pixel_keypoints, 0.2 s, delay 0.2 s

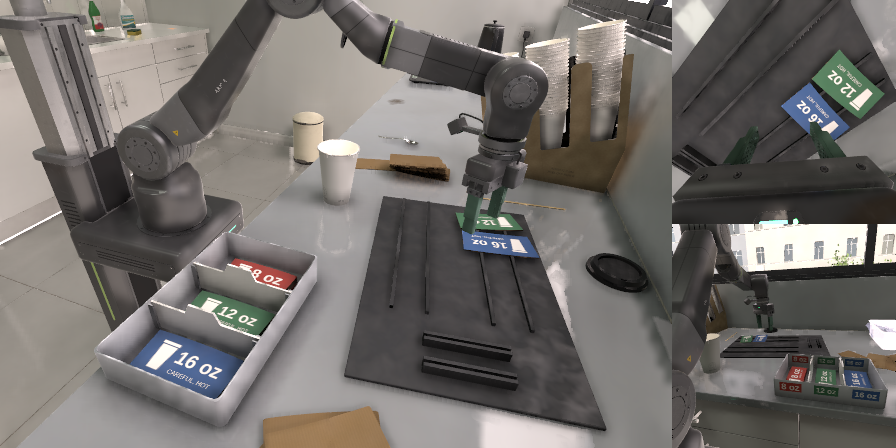R 260 -11 683, -2 85 52, 75 -34 57, 73. Base. Camera 448, 4 -83 -55

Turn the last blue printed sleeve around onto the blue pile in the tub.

R706402537693513522684473551 B500500500
